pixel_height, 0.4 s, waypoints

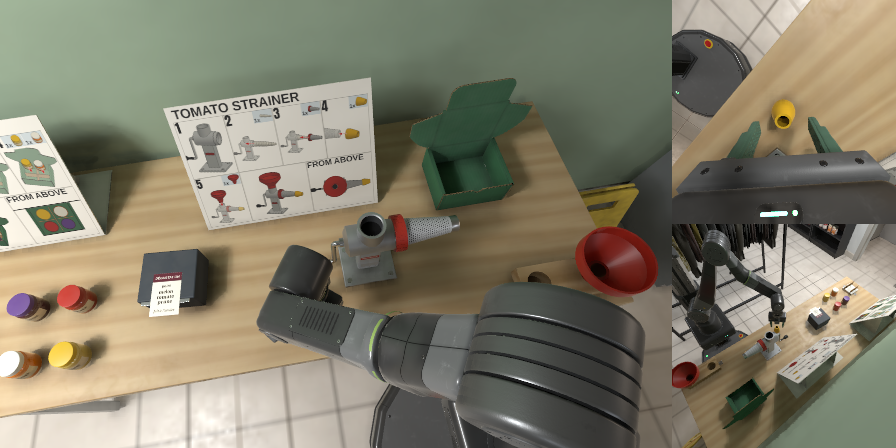R -67 773 176, 0 100 0, -86 0 51, 68. Base. Camera 844, -3 90 42, 100 3 0

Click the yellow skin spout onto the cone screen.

R316313014 B500500500
